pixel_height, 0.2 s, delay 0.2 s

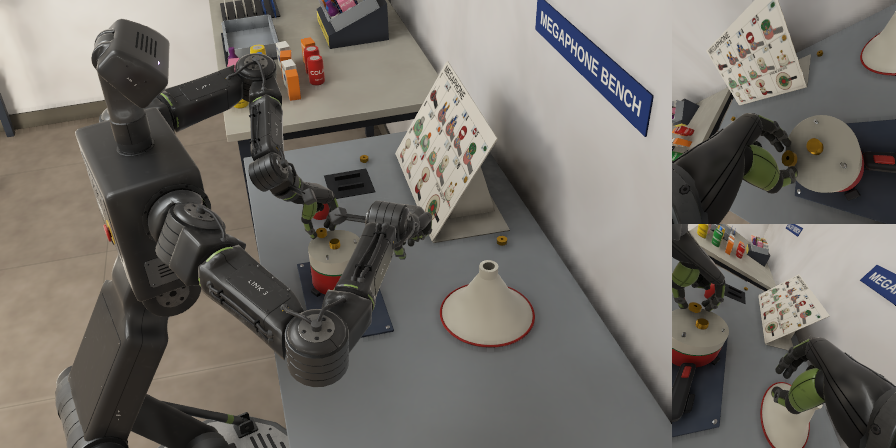R 55 961 1216, 6 98 20, 33 -21 92, 19, tips 15 30 124, 24 64 125, 6 64 125, -10 40 66, -21 39 59. L -120 1036 1396, 1 100 -1, -74 0 -67, 31, tips 15 -24 124, 24 -70 125, 6 -69 125, -10 -40 66, -22 -39 59. Base. Camera 1163, -5 59 80, 100 8 0

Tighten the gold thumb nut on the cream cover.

R403246203500500500501t500500500m500500500r500500500l501500499 L321229124501498501494t500496500i500503500m500504500l500500500 B500500500
